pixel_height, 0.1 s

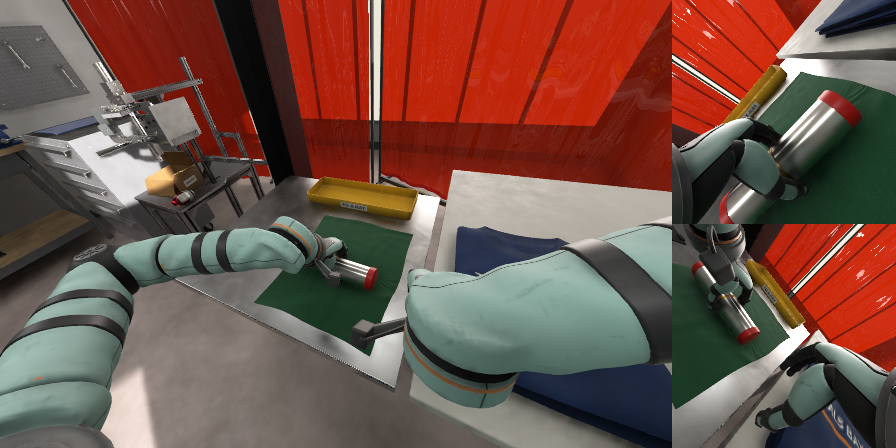R 88 350 184, 2 100 6, 25 -6 97, 60, tips 13 3 104, 18 75 106, 3 76 105. L -46 417 331, 2 100 3, -45 3 -89, 47, tips 12 -10 104, 17 -70 105, 3 -70 105. Base. Camera 438, -7 65 76, 99 11 0

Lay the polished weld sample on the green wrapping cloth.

R407309088499501500500t500500501i500500500m500501500 L334263039500500500513t500508500i500493500m500493500 B500500500
